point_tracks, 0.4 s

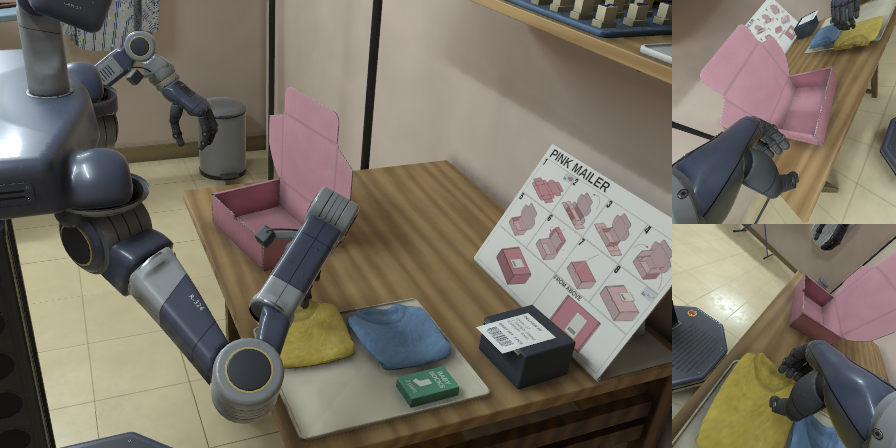R -66 126 1269, -3 90 43, -35 -41 84, 36, tips 15 21 125, 21 72 125, 4 73 126, -12 74 122, -27 75 109. L -333 -188 1615, -6 87 48, -98 -14 14, 35, tips 15 -22 124, 21 -71 125, 4 -72 125, -12 -72 122, -28 -74 109. Base. Camera 1596, 5 -87 -49
0: (299.2, 233.2, 1.218)
1: (303.4, 300.4, 1.246)
2: (293.9, 285.0, 1.293)
3: (0.015, 0.021, 0.125)
4: (0.021, 0.072, 0.125)
5: (0.004, 0.073, 0.126)
6: (-0.012, 0.074, 0.122)
7: (-0.027, 0.075, 0.109)
10: (188.5, 91.2, 1.557)
11: (179.4, 139.9, 1.618)
12: (202.2, 142.9, 1.611)
13: (0.015, -0.022, 0.124)
14: (0.021, -0.071, 0.125)
15: (0.004, -0.072, 0.125)
16: (-0.012, -0.072, 0.122)
17: (-0.028, -0.074, 0.109)
base: (0.000, 0.000, 0.000)

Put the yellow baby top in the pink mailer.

0: (283.2, 214.8, 1.274)
1: (290.8, 281.6, 1.283)
2: (282.5, 272.0, 1.333)
4: (0.021, 0.073, 0.125)
10: (188.4, 91.2, 1.558)
11: (179.4, 139.9, 1.620)
12: (202.1, 142.8, 1.612)
14: (0.021, -0.072, 0.125)
16: (-0.013, -0.071, 0.122)
